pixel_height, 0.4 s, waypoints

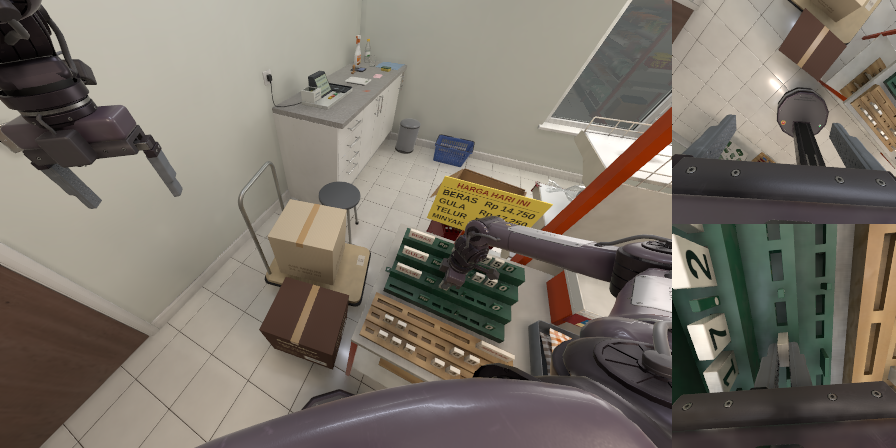R 386 728 371, 1 100 -1, -46 0 -89, 11. L -321 232 274, 0 100 0, 97 0 24, 110. Base. Head -14 48. Camera 828, 0 74 67, 100 0 0

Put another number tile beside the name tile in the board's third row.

R444282100500500500515 L132192596500500500500 B500500500 E503498
